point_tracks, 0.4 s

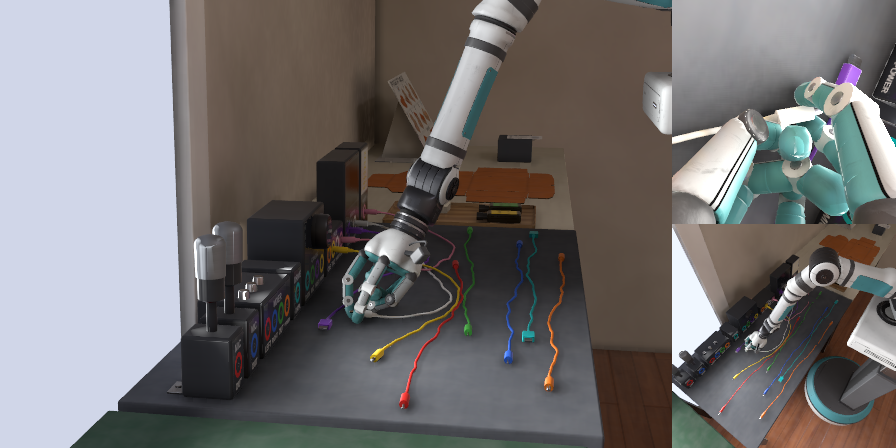R 46 150 1711, -46 88 -13, -75 -30 59, 20, tips 0 15 122, 25 -6 150, 13 13 146, 16 -12 101, 23 8 78. Base. Camera 519, 0 -98 -21
0: (396.4, 249.9, 1.727)
1: (372.8, 319.3, 1.699)
2: (354.1, 310.7, 1.723)
3: (0.000, 0.015, 0.122)
4: (0.025, -0.006, 0.150)
5: (0.013, 0.013, 0.146)
6: (0.016, -0.012, 0.101)
7: (0.023, 0.008, 0.078)
base: (0.000, 0.000, 0.000)

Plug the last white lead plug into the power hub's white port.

0: (396.2, 249.9, 1.727)
1: (377.0, 321.4, 1.694)
2: (349.6, 308.8, 1.728)
3: (0.000, 0.028, 0.100)
4: (0.027, -0.007, 0.151)
5: (0.022, 0.025, 0.145)
6: (0.013, -0.017, 0.094)
7: (0.019, 0.006, 0.093)
